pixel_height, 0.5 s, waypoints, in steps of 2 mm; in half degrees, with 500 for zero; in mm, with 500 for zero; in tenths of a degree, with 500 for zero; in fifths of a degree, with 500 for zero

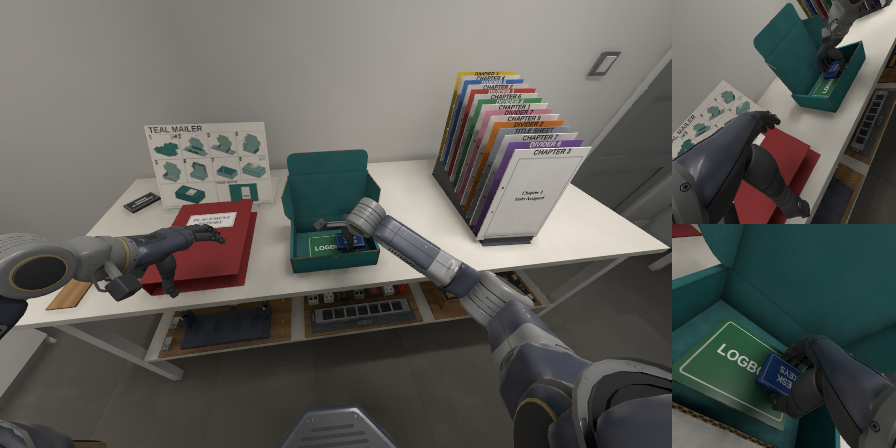R 37 541 473, 0 100 0, -12 0 99, 52, tips 14 18 124, 21 85 126, 4 84 125, -12 85 121, -28 84 110. L -300 409 289, 7 98 16, -42 18 -89, 96, tips 15 21 118, 21 -115 118, 4 -116 120, -12 -116 116, -27 -110 98. Base. Head -5 44. Camera 1372, 0 70 72, 100 0 0

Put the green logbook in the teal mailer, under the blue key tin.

R346241416500500500517t500488500i500508499m500507500r500504500l501503500 L198264481t500500500m500500500l499497497
